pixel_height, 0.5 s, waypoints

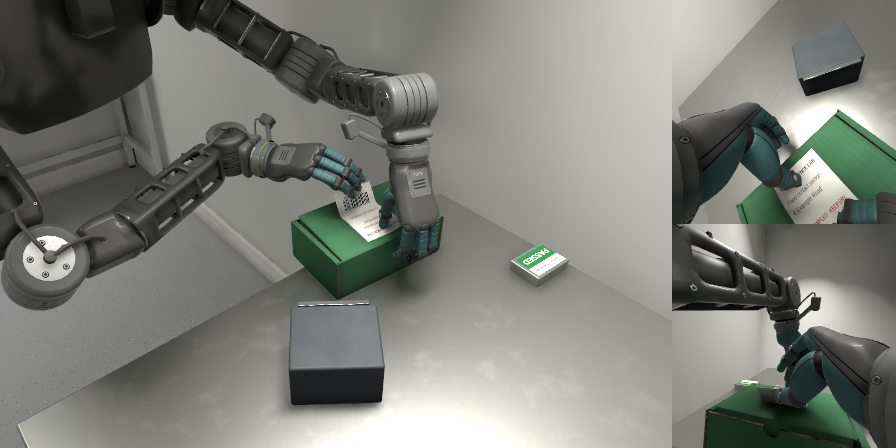R 28 500 786, 84 53 -3, 39 -66 -64, 24, tips 9 25 124, 21 64 125, 4 64 125, -12 65 122. L 94 551 695, -15 95 27, -37 -31 88, 48, tips 16 -10 125, 21 -73 126, 4 -74 125, -12 -74 122. Camera 630, 0 60 80, 100 0 0

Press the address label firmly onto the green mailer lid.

R349182126512499507492t509507499i500501500m500499500r500500500 L393246063497500499459t499459490m500500500r500500500
